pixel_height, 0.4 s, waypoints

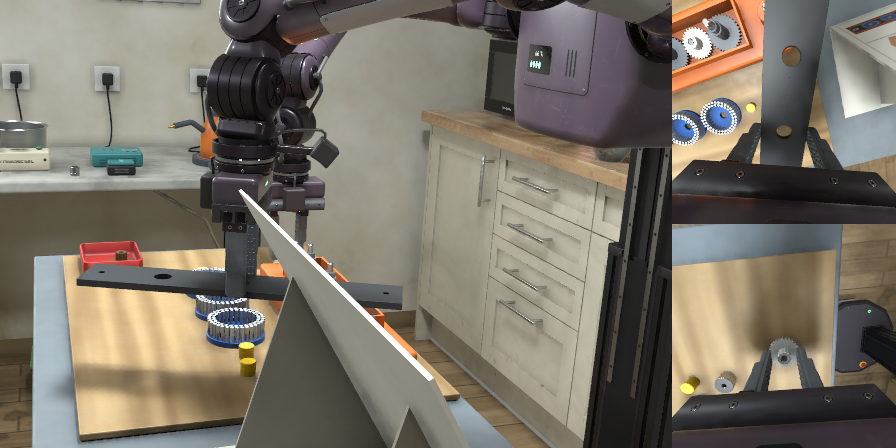R -62 398 1356, 0 100 0, 95 0 32, 32. L -90 298 907, 0 100 -1, -8 -1 -100, 60. Base. Camera 435, 1 25 97, 100 -5 0

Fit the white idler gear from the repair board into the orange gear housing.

R286250037500500500468 L241274138500501500490 B500500500
